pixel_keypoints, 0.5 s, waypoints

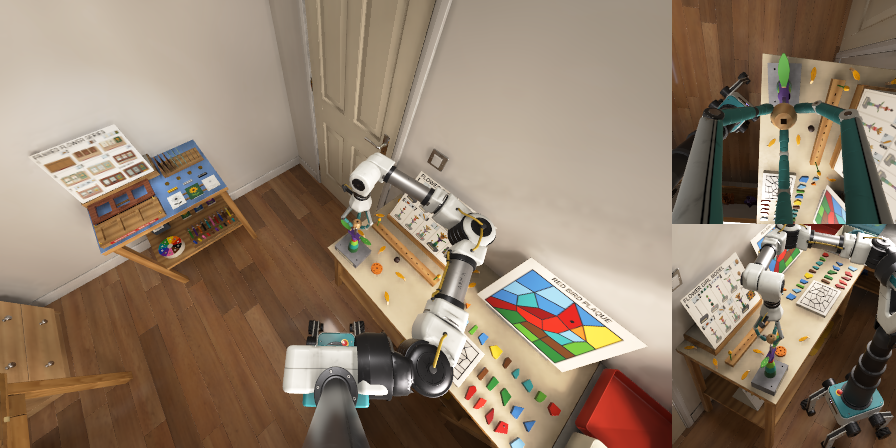R 91 -3 963, 0 49 87, 96 -23 13, 36, tips 0 -24 199, 21 12 199, -21 12 199. Base. Camera 1153, 0 -49 -87

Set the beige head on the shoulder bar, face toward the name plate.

R521478529515503526524500524t500509498i488493497m513493496 B500500500
